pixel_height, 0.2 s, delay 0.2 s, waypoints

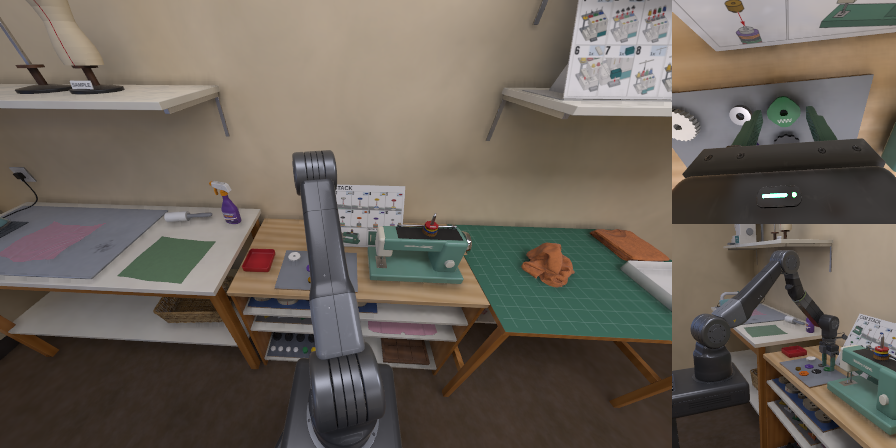R -28 745 724, 0 100 0, 100 0 -6, 63. Base. Camera 777, 0 62 79, 100 0 0

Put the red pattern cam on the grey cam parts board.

R328240118500500501500 B500500500
